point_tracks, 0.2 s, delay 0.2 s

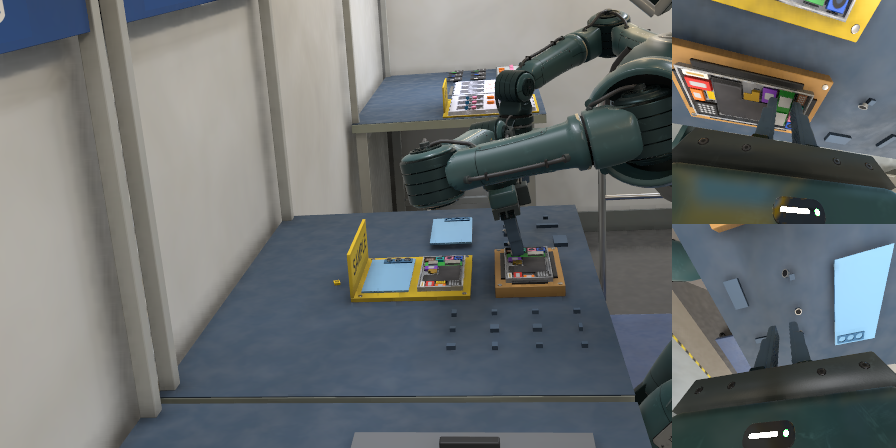R 363 -67 1851, 9 96 28, -98 4 18, 16. L 330 41 1693, 29 93 25, 16 -30 94, 20. Base. Camera 592, -9 -95 -29
0: (515.0, 130.3, 1.817)
1: (526.2, 189.1, 1.848)
2: (507.7, 189.8, 1.854)
10: (499.9, 183.8, 1.663)
11: (515.7, 241.8, 1.712)
12: (516.3, 248.9, 1.674)
base: (0.000, 0.000, 0.000)

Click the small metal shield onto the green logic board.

10: (507.5, 178.0, 1.658)
11: (514.8, 239.6, 1.700)
12: (515.1, 243.1, 1.681)
